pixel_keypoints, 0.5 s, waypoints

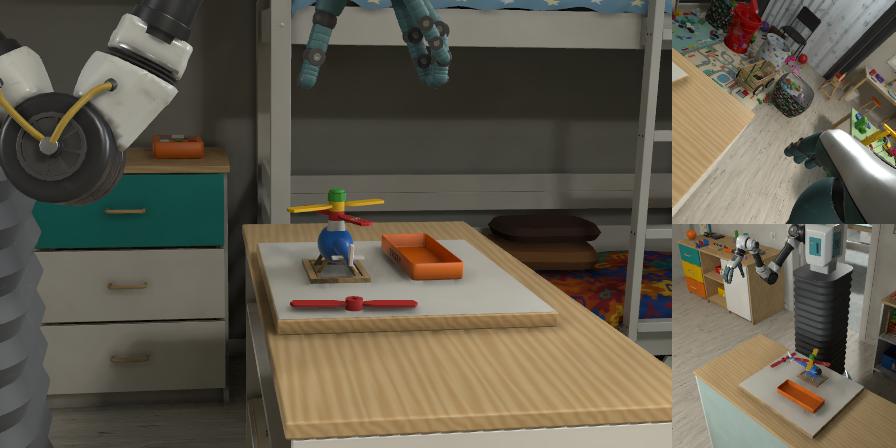R 31 -140 855, 1 97 23, 98 -6 21, 96, tips 15 -12 123, 21 106 124, 4 106 125, -13 107 122, -28 104 102. Base. Camera 419, 2 -98 -20

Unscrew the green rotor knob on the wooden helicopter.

R480210481459417529577373469
